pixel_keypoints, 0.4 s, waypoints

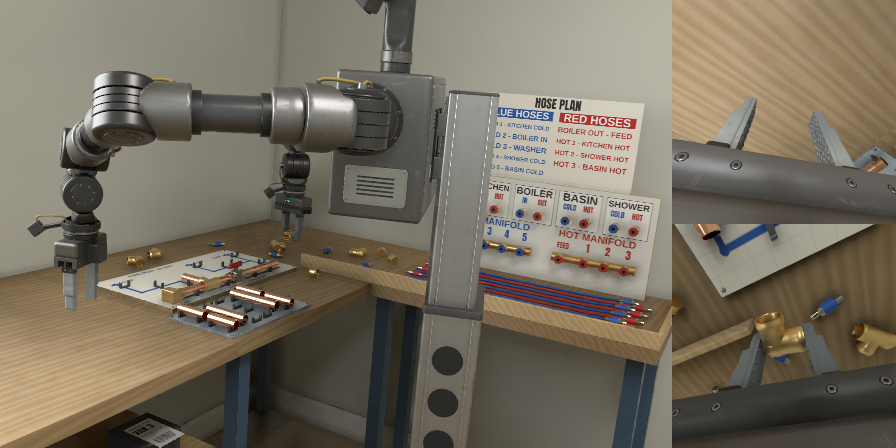R -132 34 2091, -7 98 20, -74 -19 64, 41. L -489 142 1352, -7 98 21, 19 -19 96, 60. Base. Camera 542, 7 -98 -20

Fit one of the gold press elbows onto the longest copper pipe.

R448472465453536468439531462 L246518500257600500235618500
